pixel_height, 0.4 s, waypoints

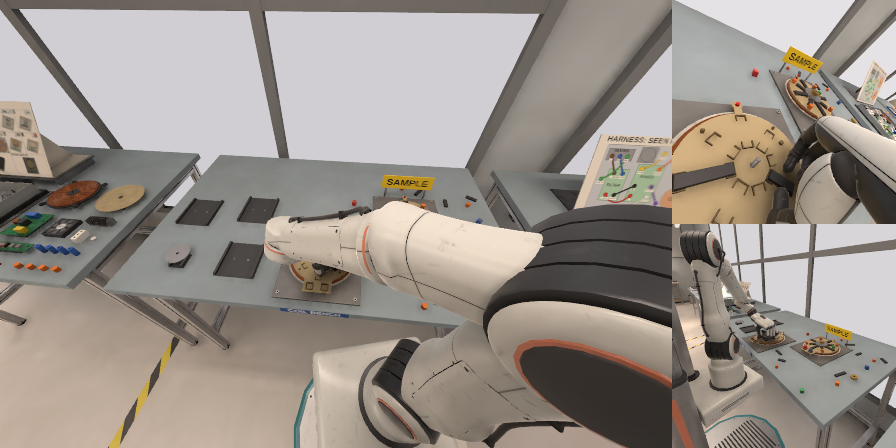R -6 607 386, 0 100 0, 78 0 62, 12, tips 24 43 155, 25 91 157, 9 62 105, -14 56 93, -31 56 84. Base. Head -8 47. Camera 631, 0 73 68, 100 0 0

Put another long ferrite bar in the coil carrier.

R335262043500508500499t500500500i500500500m500500500r500501501l501500501 B500500500 E501500
